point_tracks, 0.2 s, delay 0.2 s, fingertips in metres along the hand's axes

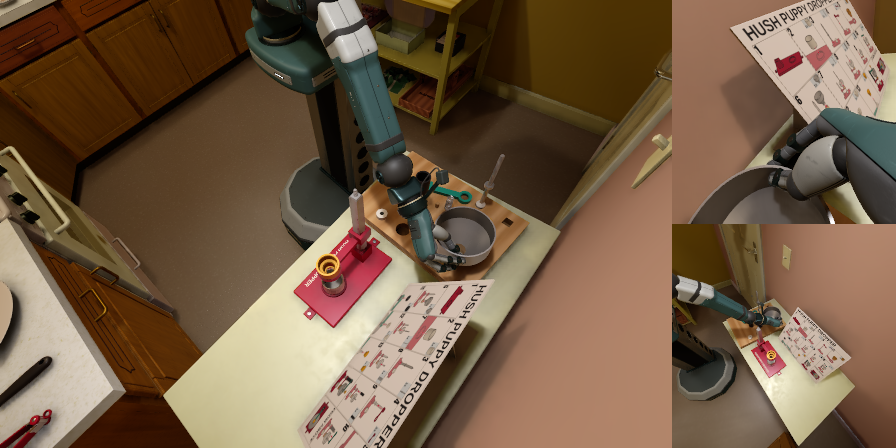R 264 75 717, 85 44 30, -36 89 -30, 0, tips 14 40 123, 23 49 125, 6 52 125. Base. Camera 788, -11 -52 -85
0: (413.9, 233.9, 0.681)
1: (458.0, 253.6, 0.720)
2: (455.7, 262.1, 0.714)
3 thumb: (0.014, 0.040, 0.123)
4 index: (0.023, 0.049, 0.125)
5 middle: (0.006, 0.052, 0.125)
base: (0.000, 0.000, 0.000)

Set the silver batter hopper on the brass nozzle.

0: (415.8, 230.9, 0.663)
1: (460.2, 250.2, 0.705)
2: (457.3, 258.9, 0.701)
3 thumb: (0.020, 0.076, 0.103)
4 index: (0.018, 0.031, 0.115)
5 middle: (0.005, 0.035, 0.114)
